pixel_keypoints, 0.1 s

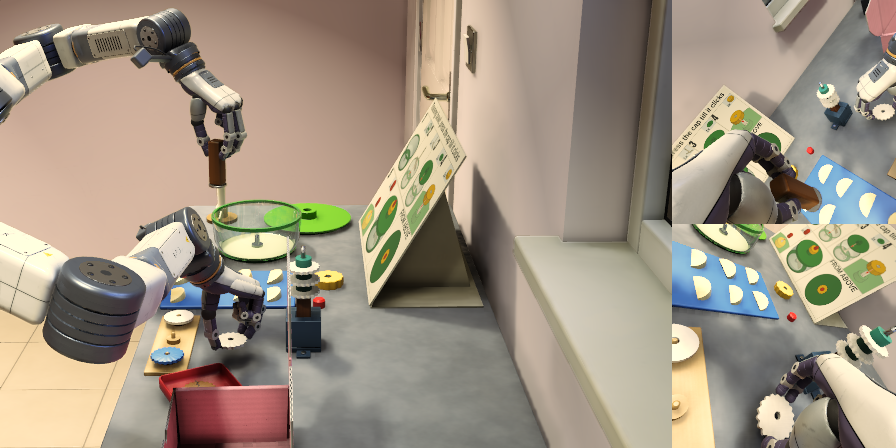R -164 173 1577, 0 94 34, 69 -24 68, 45, tips 15 16 124, 23 75 125, 6 75 125, -10 41 59, -22 40 54. L -207 -129 1748, 0 94 34, -92 -13 38, 18, tips 15 -30 124, 24 -63 125, 7 -63 125, -10 -43 56, -22 -42 51. Base. Camera 736, 0 -94 -34

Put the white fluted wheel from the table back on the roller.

R392509488380624493407610485t500506499i500496499m500497499r500500500l500500500 L378287500375387498386389502t502482494i498510496m499509497r500500500l500500500
